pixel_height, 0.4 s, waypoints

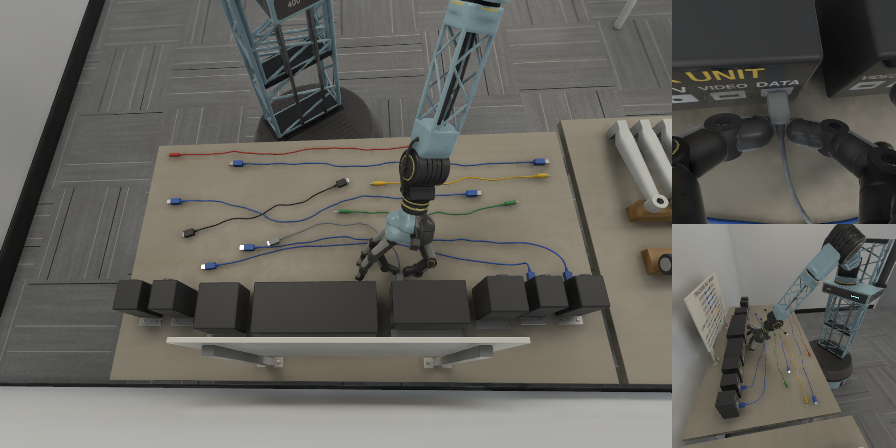R 88 934 246, -17 75 -63, -98 -9 16, 9, tips 0 -21 158, 30 94 176, 0 12 161, -30 95 176. Base. Camera 976, -7 92 38, 100 7 0

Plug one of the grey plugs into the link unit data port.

R397271043500499500491t500515491i500500500m500475482r500499500 B500500499
